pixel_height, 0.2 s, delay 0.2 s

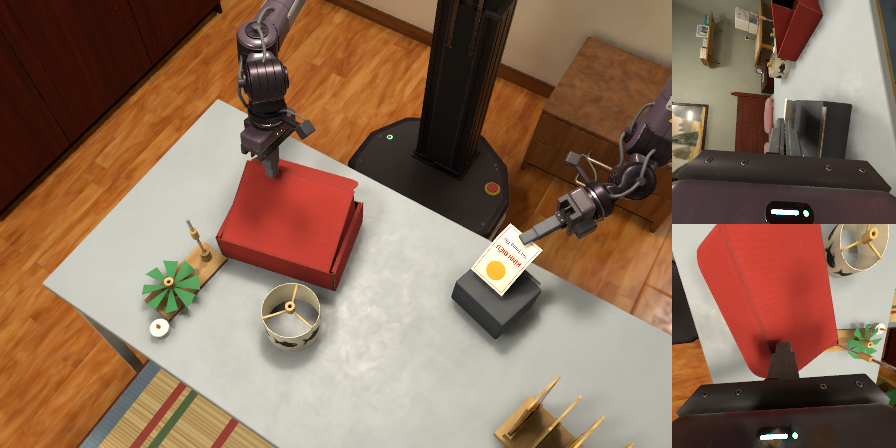R -146 1042 724, -4 98 -22, -52 -21 -83, 0. L 326 1055 575, -87 33 -37, 26 94 23, 0. Base. Camera 1205, -2 87 50, 100 2 0

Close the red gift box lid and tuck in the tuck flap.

R270169163500500500500 L478215172500493501499 B500500500
